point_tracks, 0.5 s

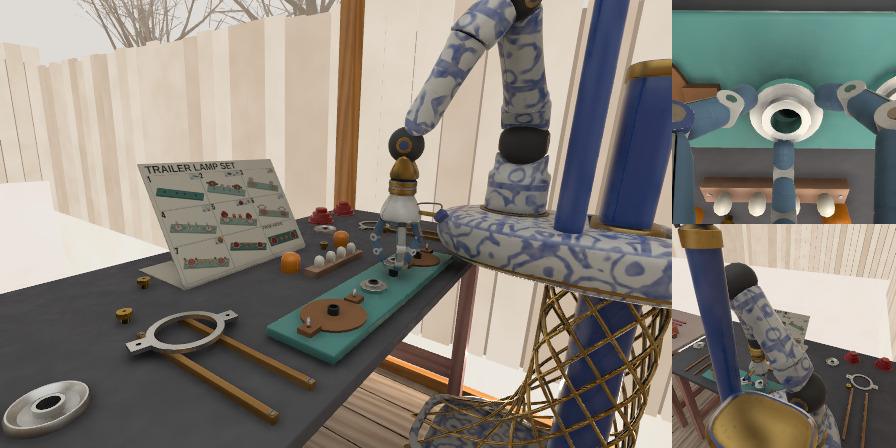R 136 79 805, -4 97 25, -90 7 -43, 48, tips 0 -30 146, 28 17 146, -28 16 146. Base. Camera 319, 3 -97 -23
0: (400.0, 206.0, 0.775)
1: (407.7, 256.6, 0.820)
2: (382.9, 260.2, 0.790)
3: (0.000, -0.030, 0.146)
4: (0.028, 0.017, 0.146)
5: (-0.028, 0.016, 0.146)
base: (0.000, 0.000, 0.000)

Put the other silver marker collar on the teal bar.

0: (398.7, 209.2, 0.775)
1: (403.8, 260.0, 0.816)
2: (384.4, 262.9, 0.793)
3: (0.000, -0.021, 0.144)
4: (0.021, 0.013, 0.144)
5: (-0.016, 0.007, 0.141)
